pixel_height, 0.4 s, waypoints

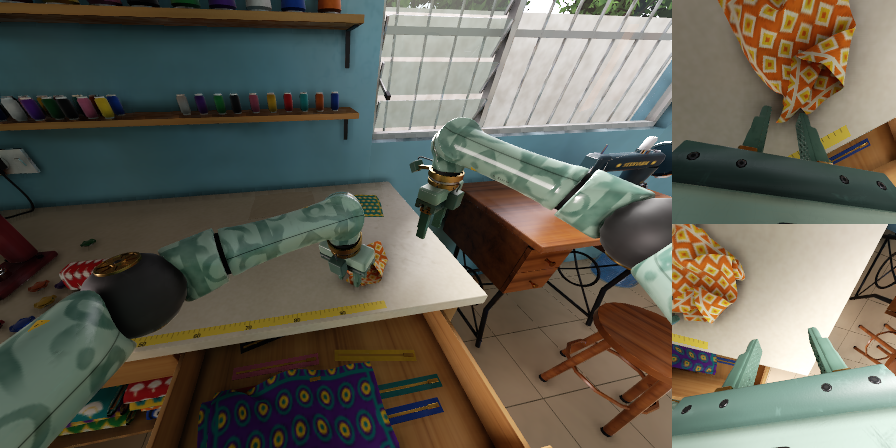R 234 330 454, 0 100 1, 76 0 65, 60. L 33 419 371, 12 98 18, 83 0 -55, 33. Base. Head -10 35. Camera 586, 0 57 82, 100 0 0

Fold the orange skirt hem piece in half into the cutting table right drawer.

R428227256 L349280156 E499500
